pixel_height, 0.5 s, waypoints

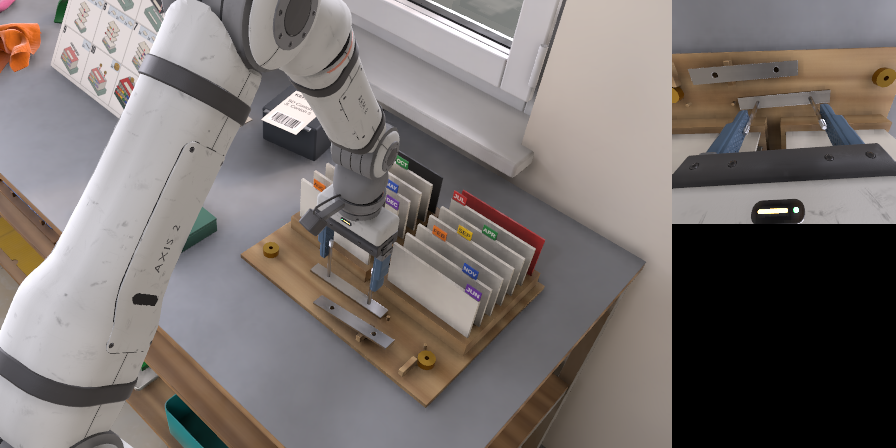R 70 757 686, 0 100 0, -76 0 64, 86. Camera 826, 4 70 71, 100 -6 0

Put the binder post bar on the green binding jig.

R351258082499500500495
